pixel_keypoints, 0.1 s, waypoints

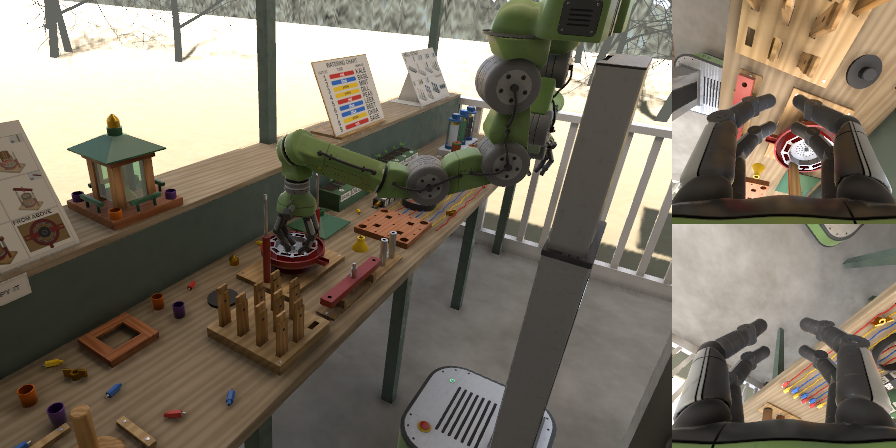R 743 -201 1797, -5 90 44, -98 4 -18, 35, tips 18 -26 147, 18 26 147, -18 26 147, -18 -26 147. L -99 53 1207, -4 89 45, -97 -14 19, 18, tips 18 17 147, 18 -17 146, -18 -17 147, -18 17 146. Base. Camera 785, 5 -90 -44

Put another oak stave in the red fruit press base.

R702373500702419501687419499t500498500i500500500m500500500r500499500 L454487453449552456459557451t500499500i500500500m500500500r500500500 B500500500
